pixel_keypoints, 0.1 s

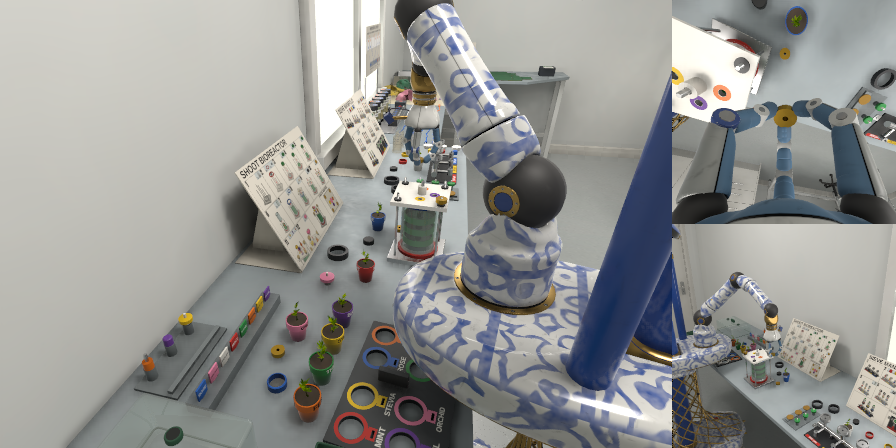R 228 -180 1093, 2 88 48, 42 -44 79, 21, tips 0 -17 146, 17 10 145, -16 10 146. Base. Camera 602, -2 -88 -48

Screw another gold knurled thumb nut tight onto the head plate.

R584335494580403498579398490t500511495i485492493m515492493 B500500500
